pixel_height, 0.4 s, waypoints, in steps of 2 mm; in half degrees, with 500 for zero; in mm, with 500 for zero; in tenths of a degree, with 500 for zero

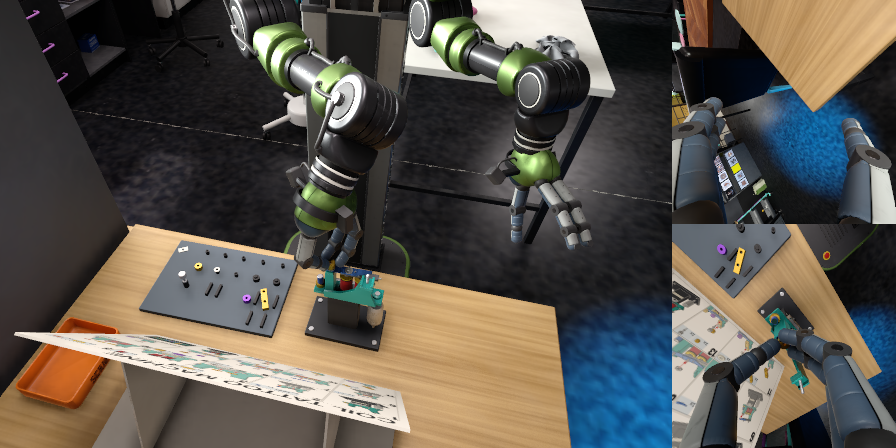R -5 510 420, 4 100 5, 75 -6 66, 2, tips 0 -13 143, 12 3 144, -12 11 146. L 343 525 481, 20 72 -66, -21 70 69, 126, tips 0 75 145, 12 -74 147, -12 -74 147. Base. Camera 1533, 1 72 69, 100 -1 0

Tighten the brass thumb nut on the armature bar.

R330260511499386500505t500494502i500502502m500496500 L544236504500500500500i500500500m500500500 B500500500
